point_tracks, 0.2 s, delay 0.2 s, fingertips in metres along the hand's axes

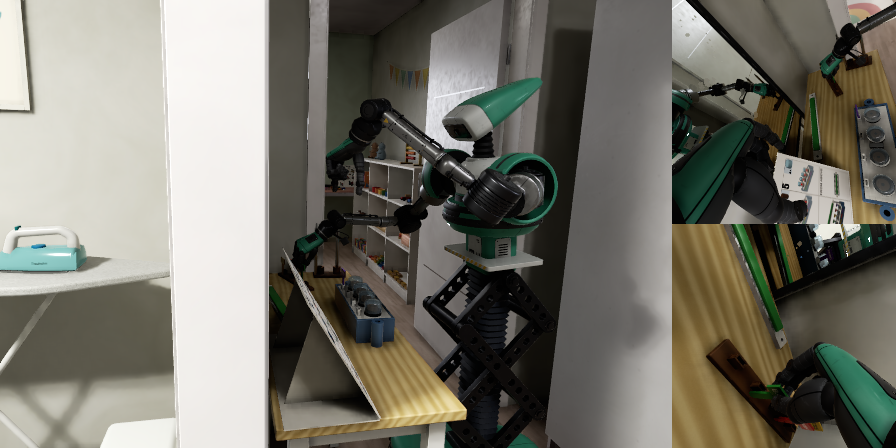R -128 160 1768, -28 82 49, -81 8 -59, 1, tips 15 38 125, 24 54 126, 6 53 126, -10 40 66, -21 39 60. L 27 -92 1209, -2 98 18, 69 14 -71, 48, tips 15 -4 124, 15 -90 125, 6 -44 74, -10 -41 66, -22 -40 60. Base. Camera 549, 3 -98 -18
0: (309.1, 239.7, 1.708)
1: (303.5, 264.9, 1.774)
2: (298.9, 265.7, 1.761)
3 thumb: (0.015, 0.038, 0.125)
4 index: (0.024, 0.054, 0.126)
5 middle: (0.006, 0.053, 0.126)
6 ring: (-0.010, 0.040, 0.066)
7 little: (-0.021, 0.039, 0.060)
10: (346.9, 140.3, 1.188)
11: (355.1, 188.7, 1.185)
12: (336.5, 186.3, 1.233)
13 thumb: (0.015, -0.004, 0.124)
14 index: (0.015, -0.090, 0.125)
15 middle: (0.006, -0.044, 0.074)
16 ring: (-0.010, -0.041, 0.066)
17 little: (-0.022, -0.040, 0.060)
base: (0.000, 0.000, 0.000)

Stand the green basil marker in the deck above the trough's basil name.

0: (308.9, 239.1, 1.708)
1: (303.3, 264.3, 1.774)
2: (298.8, 265.0, 1.762)
3 thumb: (0.016, 0.051, 0.120)
4 index: (0.023, 0.049, 0.124)
5 middle: (0.006, 0.048, 0.123)
6 ring: (-0.010, 0.040, 0.061)
7 little: (-0.020, 0.040, 0.054)
10: (346.8, 140.3, 1.188)
11: (355.0, 188.7, 1.185)
12: (336.4, 186.3, 1.234)
17 little: (-0.021, -0.040, 0.060)
